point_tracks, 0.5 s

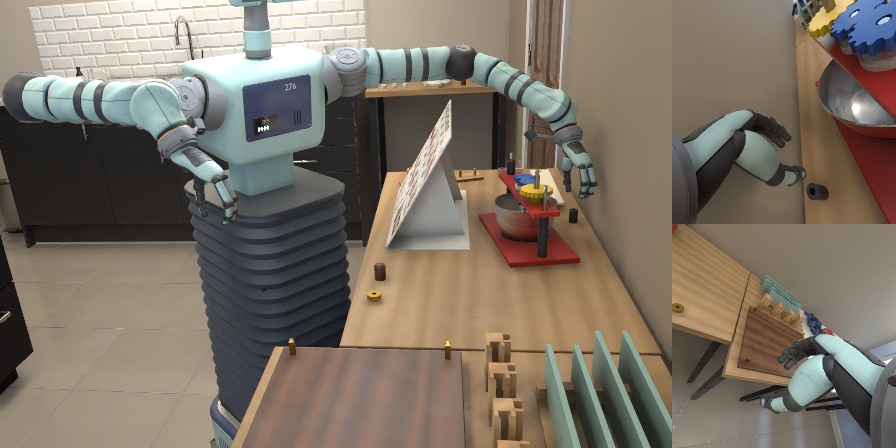R -198 -16 1048, 7 93 37, 76 18 -62, 46, tips 12 10 105, 20 68 106, 5 69 105. L 563 -78 1490, 7 93 36, -36 -31 88, 38, tips 13 -14 105, 20 -65 105, 5 -65 105. Base. Camera 605, -7 -93 -36
0: (203.9, 142.1, 1.004)
1: (202.2, 209.6, 1.069)
2: (227.9, 216.6, 1.027)
3: (0.012, 0.010, 0.105)
4: (0.020, 0.068, 0.106)
5: (0.005, 0.069, 0.105)
10: (578.8, 139.6, 1.447)
11: (566.7, 186.5, 1.515)
12: (583.9, 193.1, 1.464)
13: (0.013, -0.014, 0.105)
14: (0.020, -0.065, 0.105)
15: (0.005, -0.065, 0.105)
base: (0.000, 0.000, 0.000)

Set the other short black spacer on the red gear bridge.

0: (204.0, 142.2, 1.004)
1: (202.1, 209.7, 1.069)
2: (228.0, 216.8, 1.027)
4: (0.020, 0.069, 0.106)
5: (0.005, 0.068, 0.105)
10: (579.7, 150.1, 1.470)
11: (567.7, 195.6, 1.539)
12: (584.5, 202.6, 1.488)
13: (0.012, -0.014, 0.105)
